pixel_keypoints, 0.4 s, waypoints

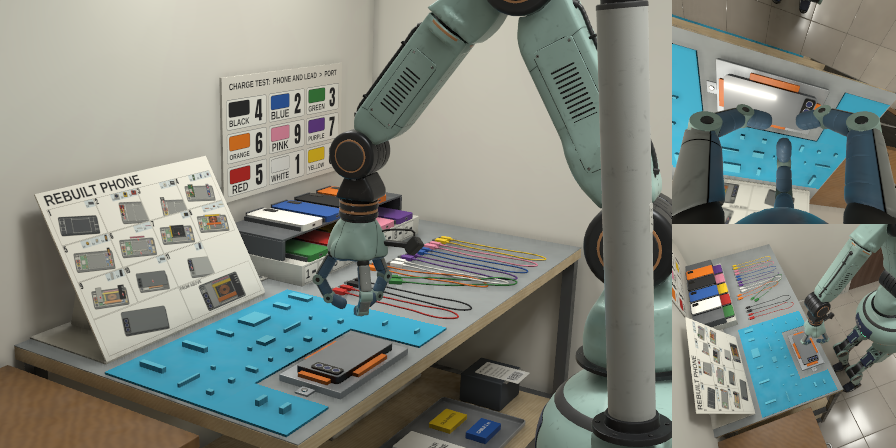R 31 135 1429, -2 96 27, -74 16 -65, 30, tips 0 -23 133, 20 12 133, -20 12 132. Base. Camera 614, 1 -96 -26

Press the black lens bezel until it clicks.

R522515500532619501506630499t500500500i500500500m500500500
